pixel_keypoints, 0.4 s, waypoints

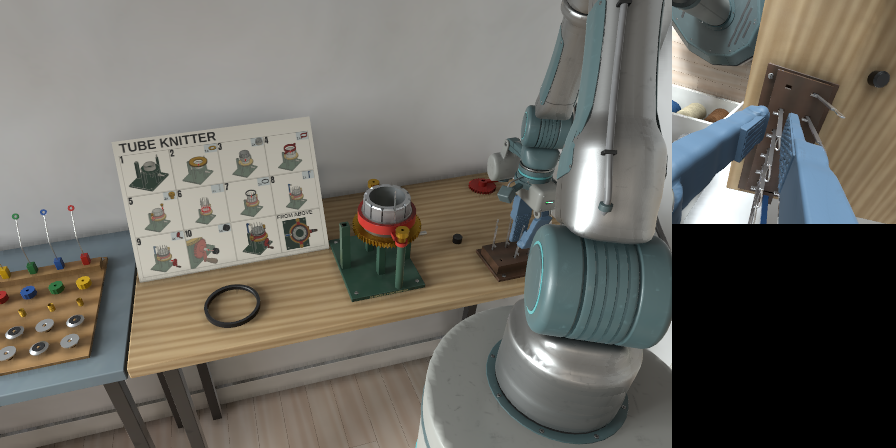R 383 27 1028, 2 81 59, -25 -57 79, 17. Base. Camera 727, -3 -80 -60

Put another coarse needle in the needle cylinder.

R693445499684521506678513493 B500500500
